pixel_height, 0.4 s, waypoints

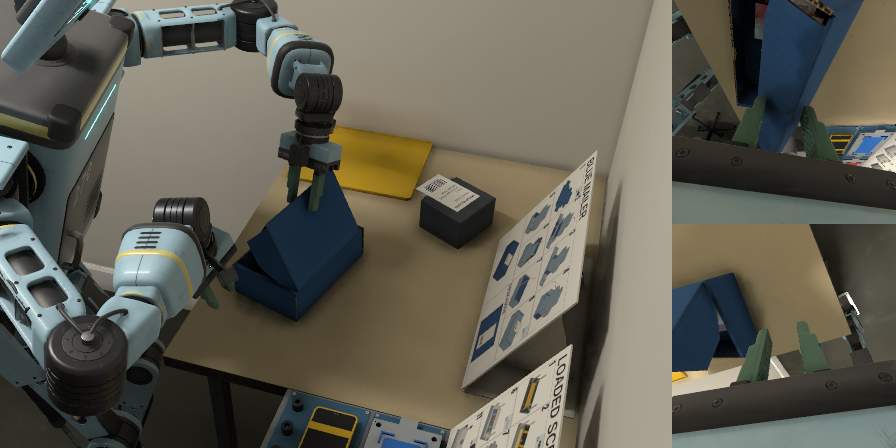R -206 990 1014, 16 96 21, -55 27 -79, 30. L -67 949 1224, -15 94 -31, 82 -5 -57, 40. Base. Camera 1131, 0 64 77, 100 0 0

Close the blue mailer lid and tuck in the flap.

R220293141500500500500 L289211135481499473499 B500500500
